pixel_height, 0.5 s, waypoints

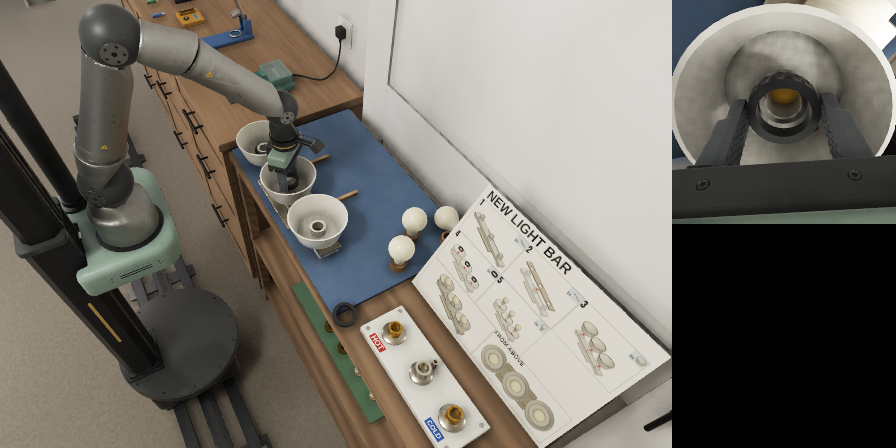R -118 872 840, 0 100 0, -32 0 -95, 54. Base. Camera 953, 0 78 62, 100 -1 0

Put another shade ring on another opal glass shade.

R287181071500500500491 B500500500
